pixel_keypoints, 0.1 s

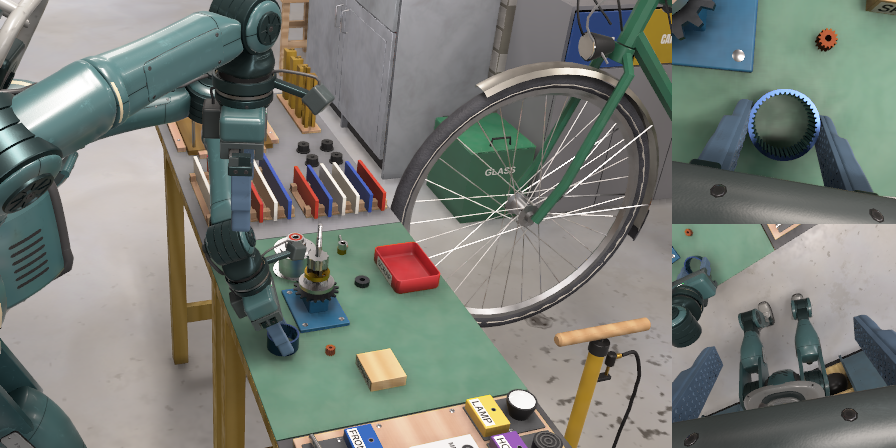R -109 -35 984, -7 85 52, 5 52 -85, 110. L -88 184 1378, 34 76 56, 21 52 -83, 52. Base. Camera 904, 7 -85 -52

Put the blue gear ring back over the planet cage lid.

R408313500 L417565489449663492444628487 B500500500
